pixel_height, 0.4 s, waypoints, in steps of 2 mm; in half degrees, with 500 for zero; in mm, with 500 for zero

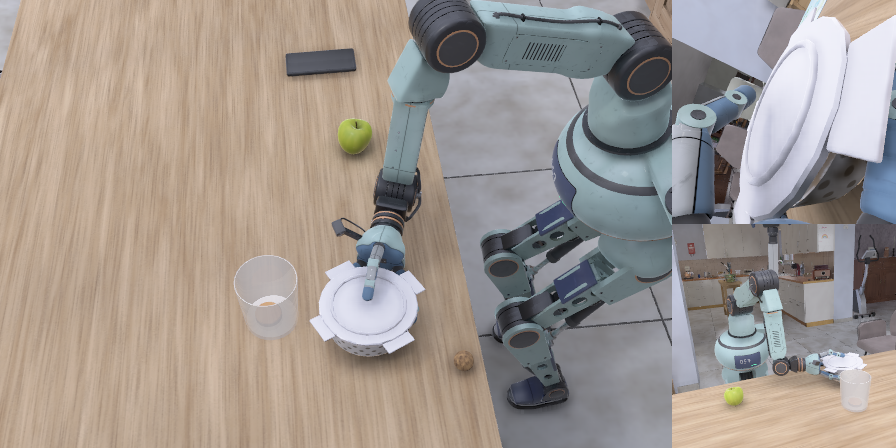R 12 1198 812, -22 4 -97, 2 100 4, 110, tips 0 -38 152, 72 22 146, -72 22 146. Camera 2040, -3 77 64, 100 4 0

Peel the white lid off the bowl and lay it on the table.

R368303420500500500486t500499500i443486500m556487500
